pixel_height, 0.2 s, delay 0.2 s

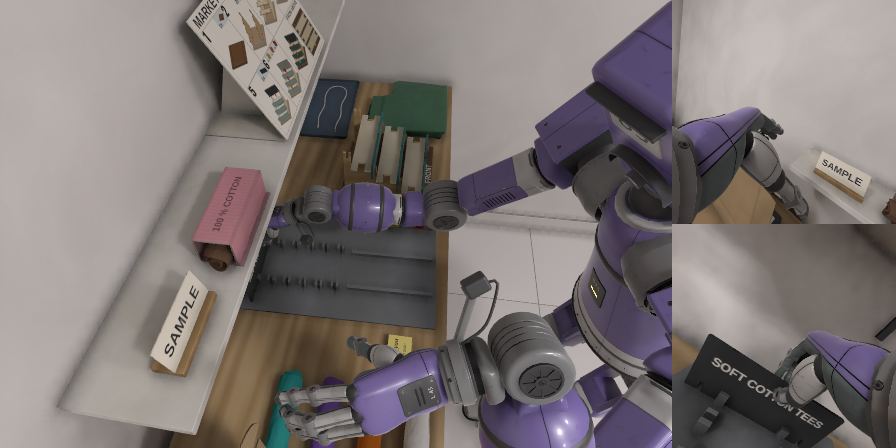R -252 921 705, -37 93 5, -92 -37 13, 15, tips 15 32 125, 24 60 126, 6 63 125, -10 40 66. L -40 508 196, -73 55 41, 63 31 71, 96, tips 15 12 123, 21 -106 124, 4 -106 125, -13 -107 122. Base. Camera 1026, -4 77 63, 100 5 0

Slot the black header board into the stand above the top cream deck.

R257241099500500500485t500508500i500491500m500492500r500500500 L323370518 B500500500
